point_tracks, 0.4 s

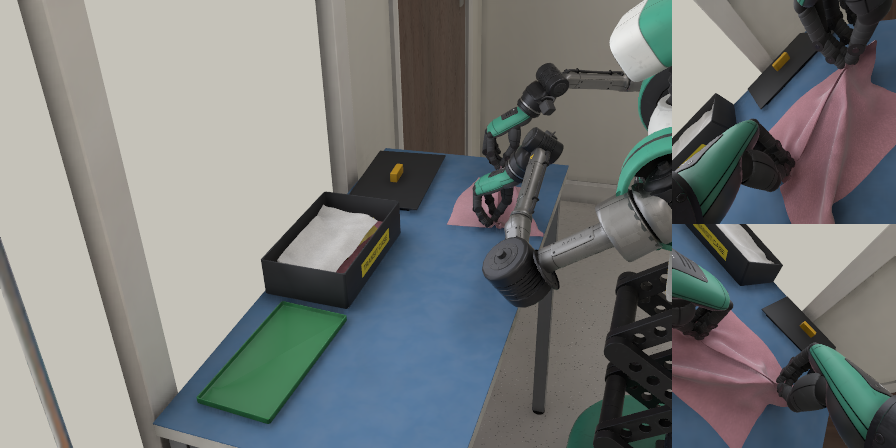R 389 -142 1784, 8 87 49, -99 0 15, 0, tips 14 47 122, 19 57 125, 4 55 124, -12 51 121, -28 54 109. L 345 -16 1674, 7 87 49, 84 21 -49, 0, tips 12 -43 122, 21 -45 124, 2 -48 125, -13 -47 122, -28 -49 109. Base. Camera 849, -8 -87 -49
0: (502.6, 114.3, 1.725)
1: (505.4, 162.3, 1.782)
2: (496.7, 162.4, 1.785)
3: (0.014, 0.047, 0.122)
4: (0.019, 0.057, 0.125)
5: (0.004, 0.055, 0.124)
6: (-0.012, 0.051, 0.121)
7: (-0.028, 0.054, 0.109)
10: (493.7, 166.6, 1.615)
11: (496.2, 216.9, 1.669)
12: (487.6, 215.0, 1.679)
13: (0.012, -0.043, 0.122)
14: (0.021, -0.045, 0.124)
15: (0.002, -0.048, 0.125)
16: (-0.013, -0.047, 0.122)
17: (-0.028, -0.049, 0.109)
base: (0.000, 0.000, 0.000)

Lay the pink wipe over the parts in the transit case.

0: (502.5, 114.3, 1.725)
1: (505.3, 162.3, 1.782)
2: (496.6, 162.5, 1.785)
3: (0.018, 0.068, 0.110)
4: (0.019, 0.040, 0.118)
5: (0.004, 0.049, 0.122)
10: (493.5, 165.1, 1.613)
11: (496.1, 215.5, 1.666)
12: (487.5, 213.6, 1.676)
13: (0.019, -0.066, 0.110)
14: (0.019, -0.031, 0.118)
15: (0.005, -0.039, 0.121)
16: (-0.013, -0.048, 0.122)
17: (-0.028, -0.050, 0.109)
